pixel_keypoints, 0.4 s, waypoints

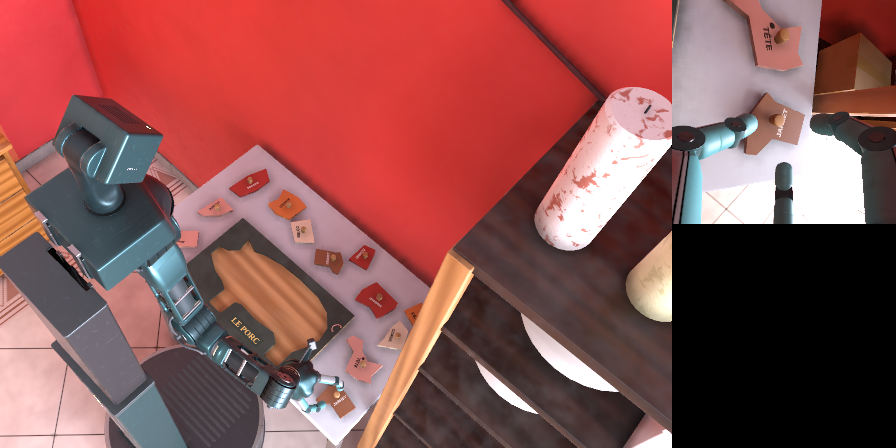R -24 425 1691, 59 40 70, 42 59 -69, 57, tips 0 -37 153, 32 18 153, -32 18 153. Base. Camera 1736, 8 -51 -86

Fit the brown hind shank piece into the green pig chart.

R468731510491734506501762512t500509500i492496500m508496500 B500500500
